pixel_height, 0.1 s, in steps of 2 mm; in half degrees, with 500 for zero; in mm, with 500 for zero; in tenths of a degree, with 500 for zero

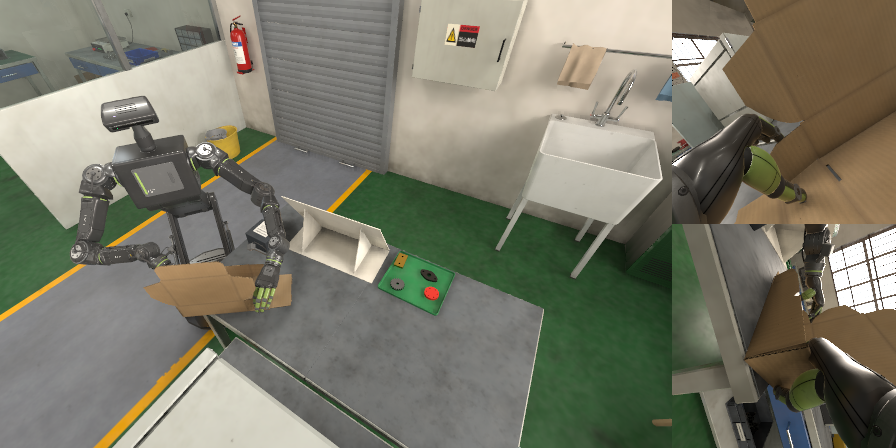R -600 1005 683, 18 82 -55, 97 -22 -2, 9, tips 14 35 124, 21 56 124, 4 61 124, -13 63 122, -27 67 109. L -313 981 631, -24 83 -50, 4 52 85, 69, tips 16 4 125, 22 -60 125, 4 -100 125, -13 -100 122, -28 -99 105. Base. Camera 1825, -2 69 73, 100 3 0

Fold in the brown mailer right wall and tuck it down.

R188294409500500500501t500499500i500501500m500501500r500501500l500501500 L258303414498501500485t500490499i499500500m500511500r500511500l501509503 B500500500
